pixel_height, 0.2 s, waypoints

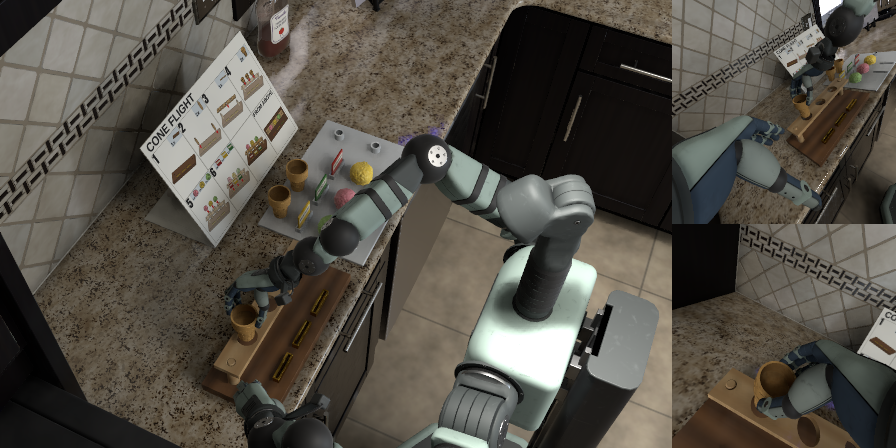R -149 1331 798, -22 89 -40, -88 0 47, 48, tips 12 8 105, 17 69 105, 3 68 106, -11 63 102. L -78 1248 577, 29 91 29, 71 0 -70, 81, tips 13 10 103, 18 -89 104, 3 -90 105, -11 -90 102. Base. Camera 1506, 2 79 61, 100 -2 0

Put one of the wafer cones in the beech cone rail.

R244314175500500500485t500504500i500498500m500499500r500500500 L273404258500500500500 B500500500
